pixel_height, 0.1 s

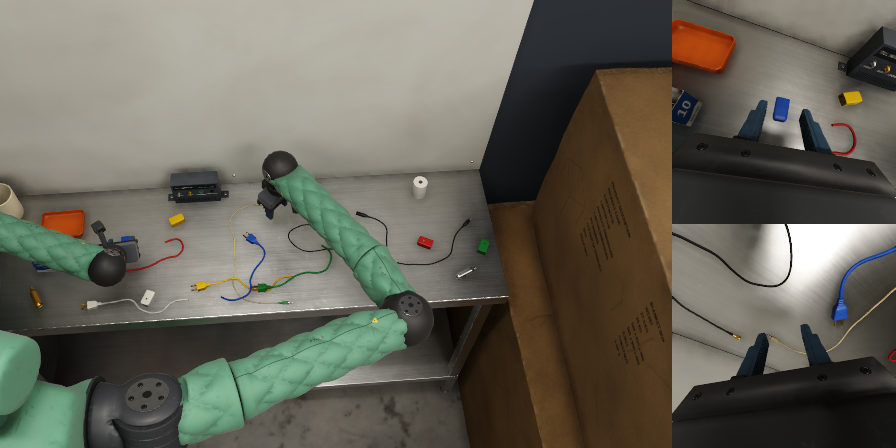R -138 1557 1025, -10 99 9, -64 0 -77, 46. L -542 1562 917, -12 67 73, 99 0 17, 46. Camera 1624, 1 85 53, 100 -2 0

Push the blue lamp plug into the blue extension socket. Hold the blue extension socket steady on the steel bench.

R275207068 L120241063
